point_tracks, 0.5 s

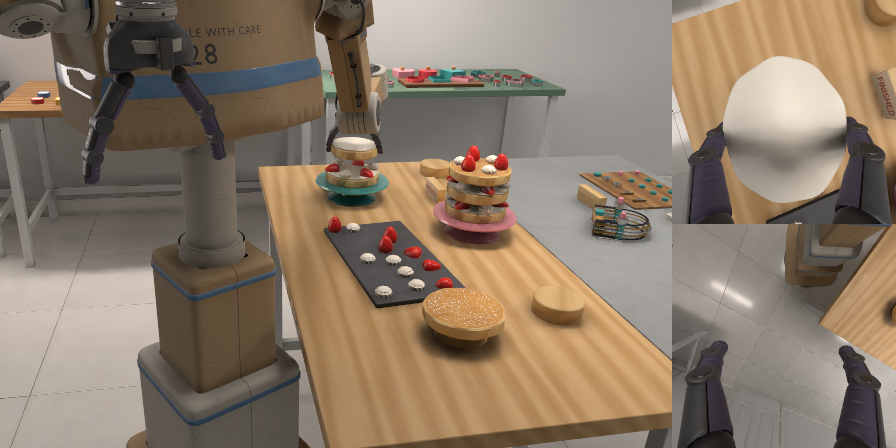R -194 -72 707, -3 92 40, 78 -23 58, 126, tips 0 -74 146, 0 74 147. L 49 -211 1797, 1 70 72, 100 6 -7, 126, tips 0 74 146, 0 -69 148. Base. Camera 1522, 3 -92 -40
0: (148.6, 45.2, 0.659)
1: (91.1, 169.4, 0.664)
2: (216.7, 147.0, 0.749)
3: (0.000, -0.074, 0.146)
4: (0.000, 0.074, 0.147)
10: (353.0, 112.0, 1.711)
11: (378.7, 148.6, 1.792)
12: (326.5, 146.0, 1.802)
13: (0.000, 0.074, 0.146)
14: (0.000, -0.069, 0.148)
base: (0.000, 0.000, 0.000)

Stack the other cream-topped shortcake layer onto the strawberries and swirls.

0: (148.4, 45.5, 0.658)
1: (90.9, 169.8, 0.663)
2: (216.6, 147.3, 0.749)
10: (353.2, 118.3, 1.720)
11: (376.1, 154.0, 1.803)
12: (329.3, 151.7, 1.811)
13: (0.000, 0.068, 0.148)
14: (0.000, -0.060, 0.151)
